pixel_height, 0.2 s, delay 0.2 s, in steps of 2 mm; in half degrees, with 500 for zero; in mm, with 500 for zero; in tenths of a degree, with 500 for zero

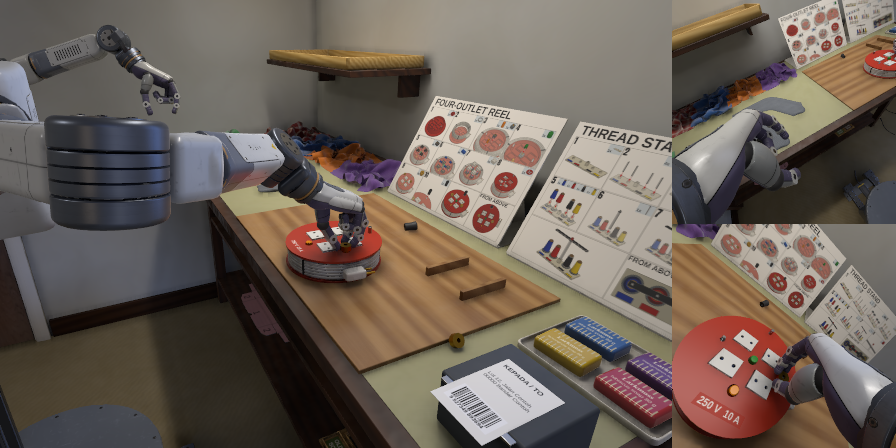R 14 355 749, 13 99 7, 88 -14 45, 10, tips 16 34 124, 24 54 124, 8 64 126, -10 43 56, -22 41 51. L -481 195 1263, 10 93 -36, -95 -2 -32, 27, tips 15 -14 124, 21 -77 125, 6 -34 76, -9 -32 67, -20 -34 61. Base. Camera 1225, 0 39 92, 100 0 0

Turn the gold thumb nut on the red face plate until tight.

R342241435500500500519t500491500i501515501m499507499r500498506l500499503 L162109515500500500499t500500500i500500500m500500500r500500501l501500501
